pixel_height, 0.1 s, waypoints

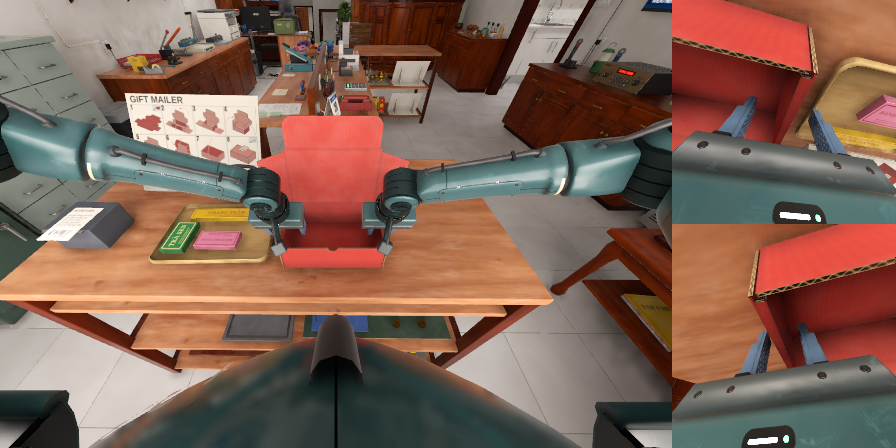R 113 427 396, 0 92 40, -100 0 0, 40. L -126 424 395, 0 91 41, -100 0 0, 73. Base. Head 0 46. Camera 479, 0 71 70, 100 0 0

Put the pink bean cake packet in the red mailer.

R383222088504500500500 L280221093494498500500 B500500500 E500496
